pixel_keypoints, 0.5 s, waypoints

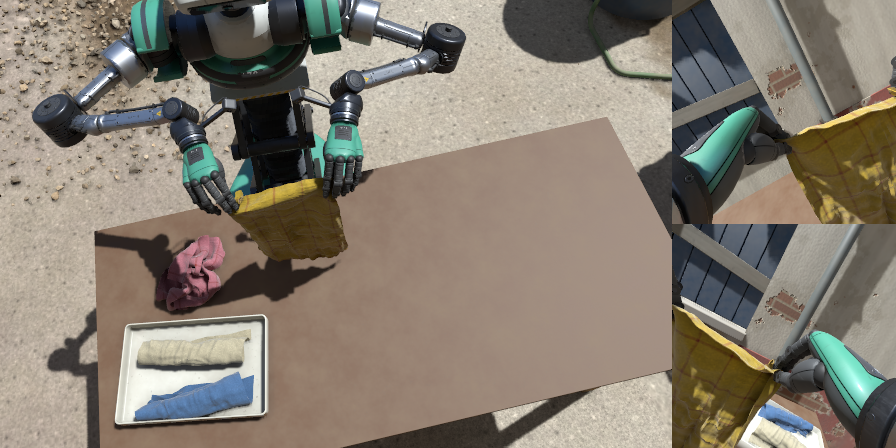R -219 -39 1128, 41 82 39, 12 38 -92, 0, tips 17 39 125, 25 52 126, 8 50 127, -13 47 122, -27 49 109. L -12 -69 1126, -12 91 40, -3 -40 91, 0, tips 15 -46 125, 23 -53 127, 4 -50 126, -13 -47 122, -28 -48 110. Base. Camera 2154, -7 -42 -91

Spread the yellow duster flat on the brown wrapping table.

R364395500394467502393474497t502532484i495484492m497488494r500500500l499500500 L500364500t504469485i495521491m501509495l500500500 B500500500
